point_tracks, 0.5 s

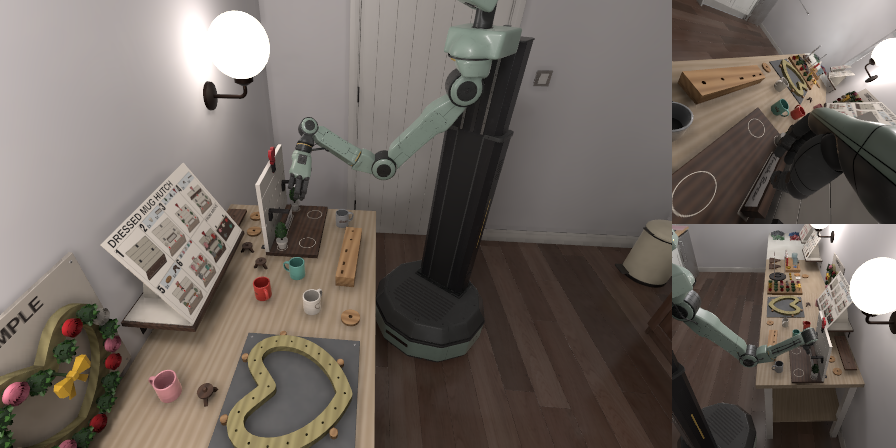R -148 -123 1441, -25 80 54, 0 56 -83, 22, tips 19 36 149, 31 77 150, 8 76 150, -13 48 79. Base. Camera 896, -1 -81 -58
0: (304.3, 165.9, 1.376)
1: (298.8, 190.0, 1.458)
2: (297.9, 195.0, 1.424)
3: (0.019, 0.036, 0.149)
4: (0.031, 0.077, 0.150)
5: (0.008, 0.076, 0.150)
6: (-0.013, 0.048, 0.079)
base: (0.000, 0.000, 0.000)

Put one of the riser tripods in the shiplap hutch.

0: (304.8, 176.4, 1.402)
1: (299.4, 199.4, 1.485)
2: (298.5, 204.6, 1.450)
4: (0.031, 0.076, 0.150)
